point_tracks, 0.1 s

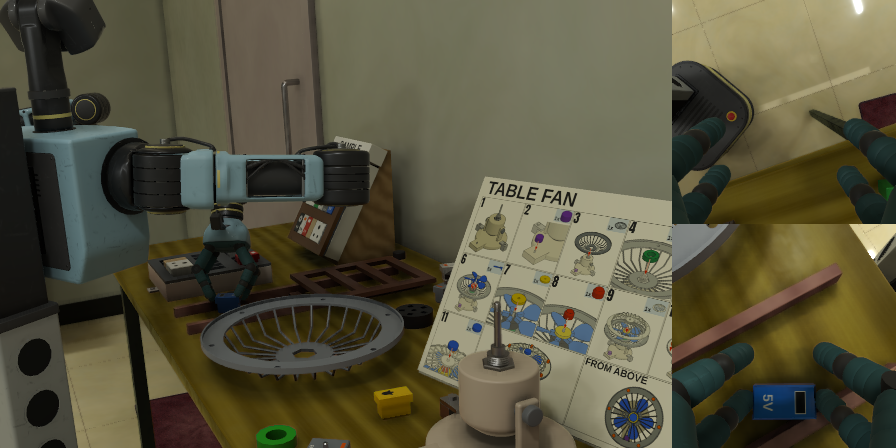R -199 124 1429, 2 97 -25, -100 4 9, 38, tips 19 -27 131, 19 27 130, -19 29 131, -19 -29 131. L -564 -34 1721, -20 96 21, -7 -23 97, 77, tips 19 47 131, 19 -46 131, -19 -47 131, -19 47 131. Base. Camera 481, -6 -97 -23
0: (226.0, 227.1, 1.459)
1: (240.7, 290.7, 1.426)
2: (209.2, 291.8, 1.432)
3: (0.019, -0.027, 0.131)
4: (0.019, 0.027, 0.130)
5: (-0.019, 0.029, 0.131)
6: (-0.019, -0.029, 0.131)
10: (83.8, 153.9, 1.696)
11: (82.0, 203.0, 1.769)
12: (70.8, 212.3, 1.674)
13: (0.019, 0.047, 0.131)
14: (0.019, -0.046, 0.131)
15: (-0.019, -0.047, 0.131)
16: (-0.019, 0.047, 0.131)
base: (0.000, 0.000, 0.000)

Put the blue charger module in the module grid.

0: (225.0, 217.0, 1.456)
1: (230.7, 280.9, 1.425)
2: (216.4, 281.3, 1.427)
3: (0.019, -0.012, 0.127)
4: (0.019, 0.006, 0.124)
5: (-0.019, 0.006, 0.124)
6: (-0.019, -0.006, 0.124)
14: (0.019, -0.047, 0.131)
16: (-0.019, 0.046, 0.131)
